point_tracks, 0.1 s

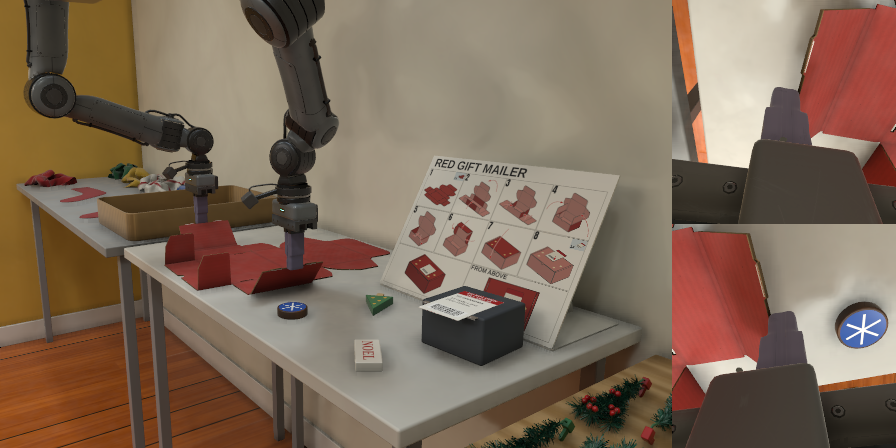R -81 76 1179, 1 98 20, 54 17 -83, 0. L -361 -14 1607, 0 98 21, 55 18 -82, 0. Base. Camera 392, 0 -98 -21
0: (292.7, 201.5, 1.155)
1: (291.4, 260.7, 1.187)
2: (296.4, 262.9, 1.171)
10: (198.4, 173.3, 1.582)
11: (201.8, 218.5, 1.599)
12: (199.1, 217.2, 1.616)
base: (0.000, 0.000, 0.000)

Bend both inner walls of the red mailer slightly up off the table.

0: (297.1, 198.8, 1.155)
1: (295.6, 257.8, 1.189)
2: (300.5, 260.1, 1.172)
10: (200.7, 171.4, 1.589)
11: (204.1, 216.4, 1.605)
12: (201.4, 215.2, 1.622)
